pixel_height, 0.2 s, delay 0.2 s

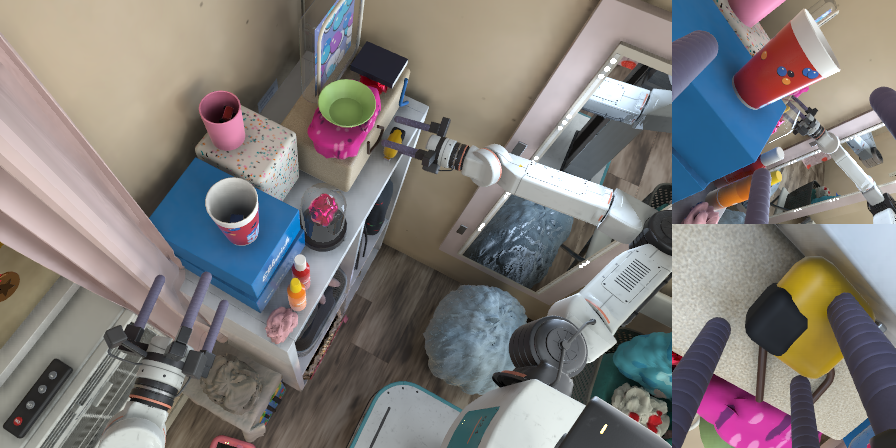R 180 1038 683, -87 21 44, 19 98 -10, 73. L -202 799 221, 24 11 97, 42 -91 0, 116. Camera 1094, 3 92 39, 100 -4 0

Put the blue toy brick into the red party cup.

R392136057500500500518 L195288295500500500500
